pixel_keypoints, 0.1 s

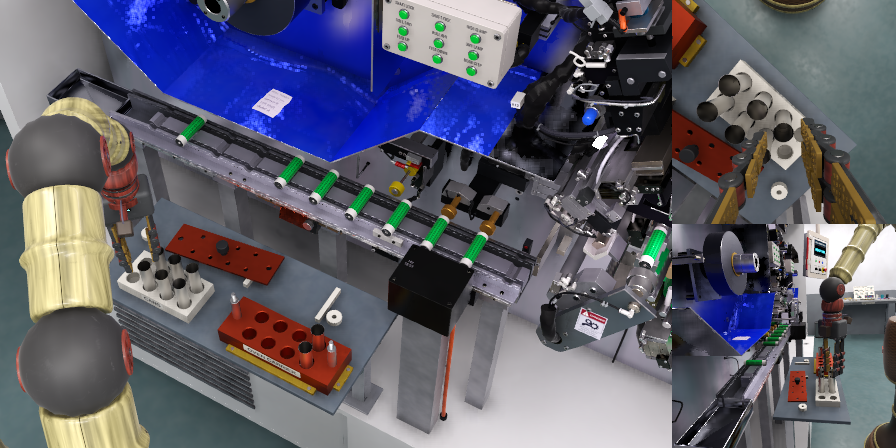R -353 54 1650, 2 64 77, -97 21 -15, 36. Base. Camera 1428, -2 -63 -78

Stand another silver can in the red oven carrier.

R292480500320539500289549500 B500500500
